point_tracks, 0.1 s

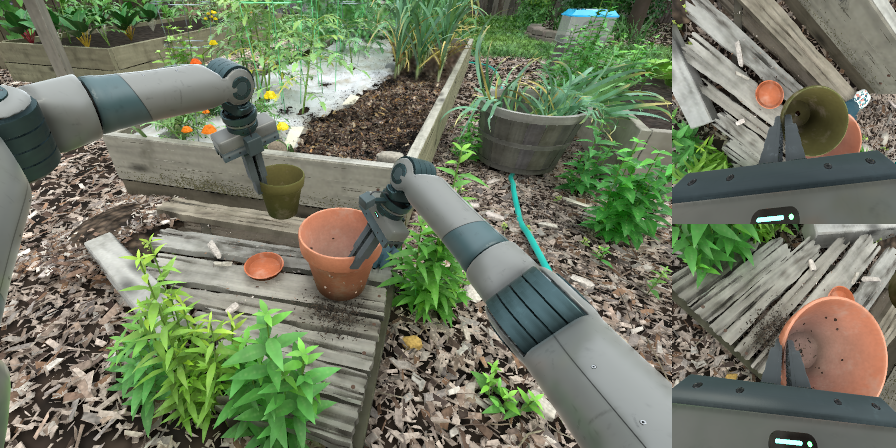R 43 90 808, -42 71 57, -34 -70 63, 8. L -180 -90 810, 6 66 75, 80 -48 36, 5. Camera 792, 0 -81 -58
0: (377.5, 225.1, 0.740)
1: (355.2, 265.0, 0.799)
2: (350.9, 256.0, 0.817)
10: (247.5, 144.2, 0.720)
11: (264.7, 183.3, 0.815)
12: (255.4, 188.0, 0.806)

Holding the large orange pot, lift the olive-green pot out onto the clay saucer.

0: (376.9, 225.5, 0.740)
1: (354.5, 265.0, 0.800)
2: (350.3, 256.6, 0.816)
10: (231.1, 160.2, 0.752)
11: (249.4, 195.9, 0.848)
12: (240.5, 200.5, 0.839)
